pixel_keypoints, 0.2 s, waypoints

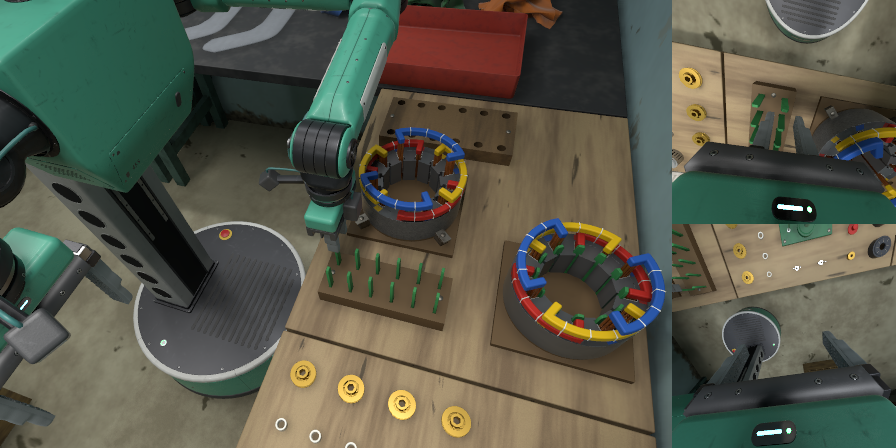R -242 118 399, 9 58 81, -32 79 -53, 110. L 2 22 732, 9 59 81, 31 -79 54, 29. Base. Camera 729, -9 -58 -81

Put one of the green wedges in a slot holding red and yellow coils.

R149599501285596500197790500 L489462530501510526493542527 B500500500
